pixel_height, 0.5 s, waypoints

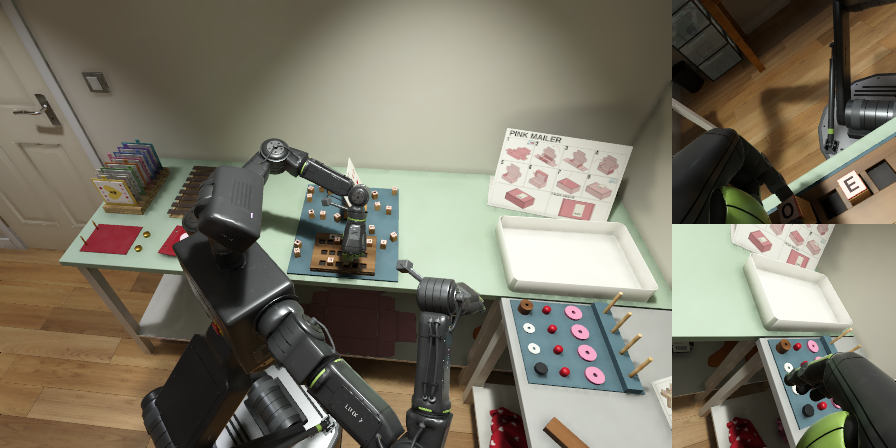R 244 816 492, 0 100 0, 78 0 62, 96, tips 15 -12 123, 21 106 124, 4 106 125, -13 107 122, -28 104 102. L 13 1035 847, -7 99 10, 12 -9 99, 7, tips 15 -32 124, 15 -61 125, 7 -45 63, -10 -43 56, -22 -42 51. Base. Camera 1107, -2 72 70, 100 2 0

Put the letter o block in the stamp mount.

R449314291500500500500 L346257066499499499493t501487496i502513496m500501501r500501500l501500501 B500500500
